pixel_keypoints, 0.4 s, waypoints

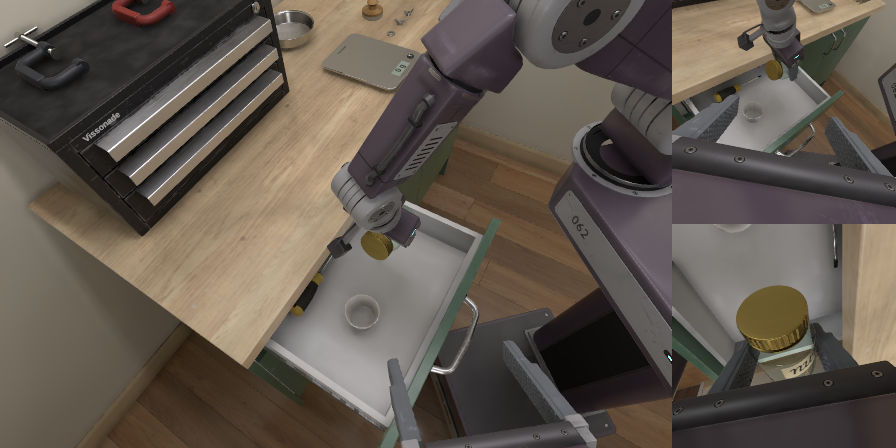R 104 9 688, 26 18 95, -81 -49 32, 65. L 121 146 375, -4 -33 94, 99 -16 -1, 110. Camera 1517, -6 -53 -85

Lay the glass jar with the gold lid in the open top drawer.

R548535616577544599545520593 L674872501
